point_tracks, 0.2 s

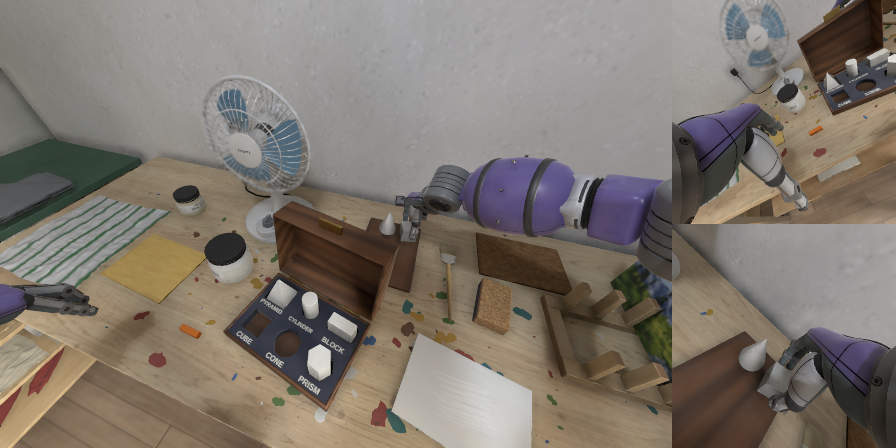R 201 6 679, -1 73 68, 9 -68 73, 49, tips 15 15 125, 24 79 126, 7 79 125, -10 40 66. L -389 164 333, 0 73 68, -29 65 -70, 96, tips 15 12 123, 21 -106 124, 4 -106 125, -13 -107 122. Base. Head 0 43. Camera 672, 0 -73 -68
0: (420.1, 188.5, 0.598)
1: (411.1, 234.3, 0.654)
2: (407.9, 216.7, 0.705)
3: (0.015, 0.015, 0.125)
4: (0.024, 0.079, 0.126)
5: (0.007, 0.079, 0.125)
6: (-0.010, 0.040, 0.066)
10: (-55.2, 299.6, 0.251)
11: (-14.2, 396.6, 0.292)
12: (84.4, 307.9, 0.373)
13: (0.015, 0.012, 0.123)
14: (0.021, -0.106, 0.124)
15: (0.004, -0.106, 0.125)
16: (-0.013, -0.107, 0.122)
base: (0.000, 0.000, 0.000)
head: (0.001, 0.752)

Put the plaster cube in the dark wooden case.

0: (419.5, 190.5, 0.602)
1: (410.7, 236.0, 0.658)
2: (407.5, 218.2, 0.709)
4: (0.024, 0.080, 0.126)
10: (-55.2, 299.7, 0.251)
11: (-14.3, 396.7, 0.292)
12: (84.4, 307.9, 0.373)
base: (0.000, 0.000, 0.001)
